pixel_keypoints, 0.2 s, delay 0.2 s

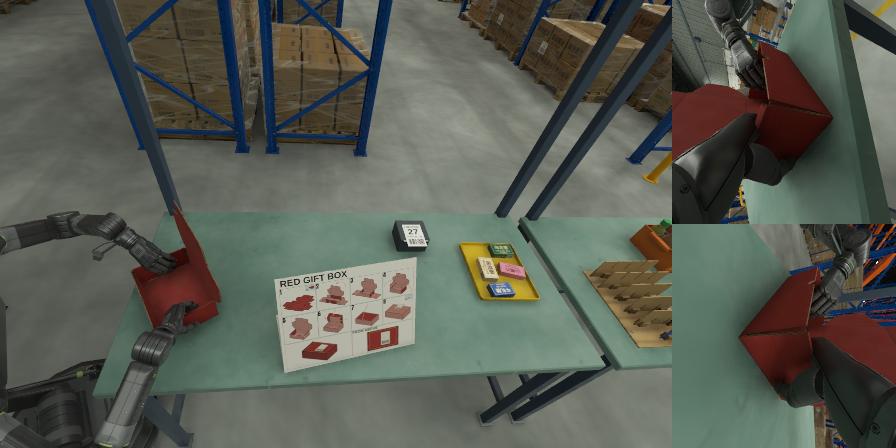R -442 304 1032, 41 28 87, -60 -64 49, 3, tips 14 38 124, 20 56 123, 4 56 125, -13 57 121, -27 58 108. L -591 153 1163, 42 41 81, -62 -52 59, 4, tips 17 -37 123, 21 -55 123, 4 -58 124, -12 -59 121, -27 -61 110. Base. Camera 1014, 9 -70 -71

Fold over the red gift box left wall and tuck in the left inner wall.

R326643504360647507358642502t504537479i501487495m500488494r501493497l501499499 L299554510332565505333568510t503464480i499513494m500505497r500503499l500502500 B500500500
